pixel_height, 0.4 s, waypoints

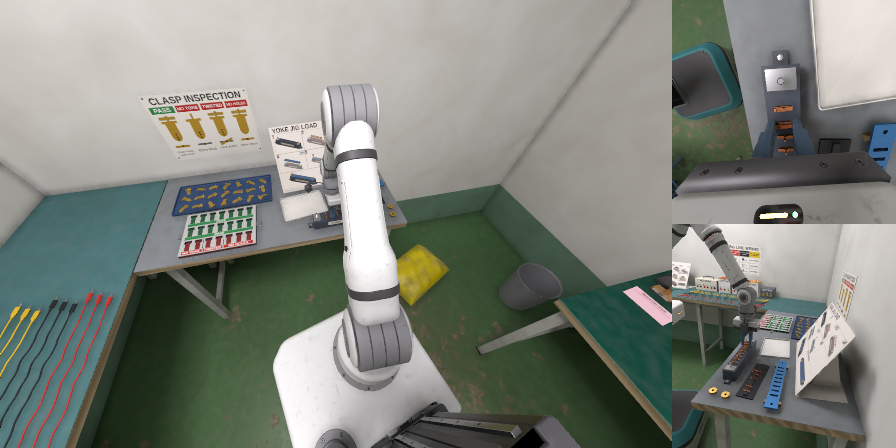R -18 698 641, -1 100 -1, -24 1 97, 25. Camera 766, 0 77 64, 100 0 0

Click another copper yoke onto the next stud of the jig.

R331212062500500500494
